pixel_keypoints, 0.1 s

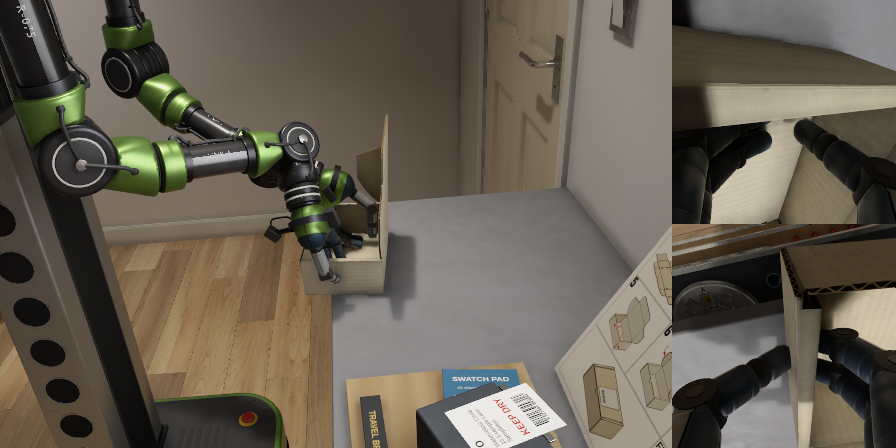R -1 93 1103, 35 81 48, 8 -53 84, 3, tips 0 -1 140, 12 19 144, -12 18 144. L 55 22 1256, 56 78 28, 83 -50 -25, 14, tips 0 16 146, 12 -15 146, -12 -16 147. Base. Camera 1423, -9 -88 -47

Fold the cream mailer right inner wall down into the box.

R475501507499589509500580505t500521487i500486496m500482494 L494446503538510501516528504t500500500i500466505m500500500 B500500500
